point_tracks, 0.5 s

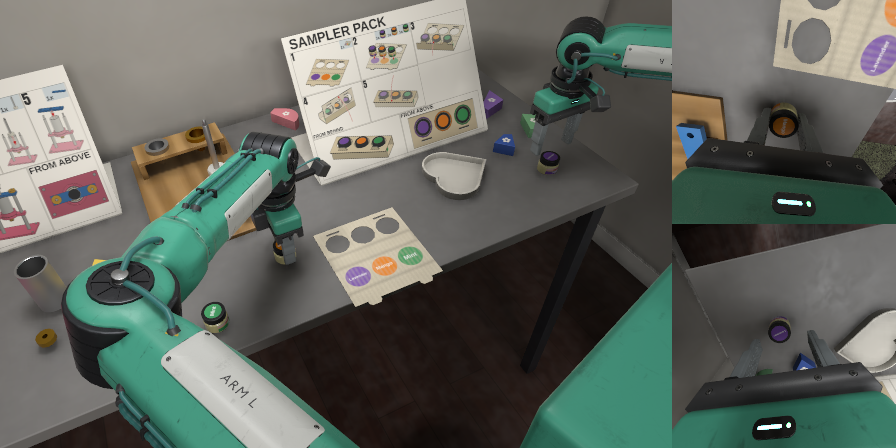R 433 -164 1038, 5 71 71, -91 33 -26, 68. L -93 44 942, 5 71 71, 41 63 -66, 38. Camera 716, -5 -71 -71
0: (566.6, 88.1, 0.954)
1: (568.4, 135.2, 1.050)
2: (533.3, 147.8, 1.027)
10: (275.2, 198.6, 0.857)
11: (289.5, 258.1, 0.923)
12: (278.5, 236.9, 0.961)

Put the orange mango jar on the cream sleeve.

0: (566.6, 88.2, 0.954)
1: (568.4, 135.2, 1.050)
2: (533.3, 147.8, 1.027)
10: (275.0, 183.5, 0.832)
11: (285.9, 238.6, 0.910)
12: (282.0, 231.3, 0.924)
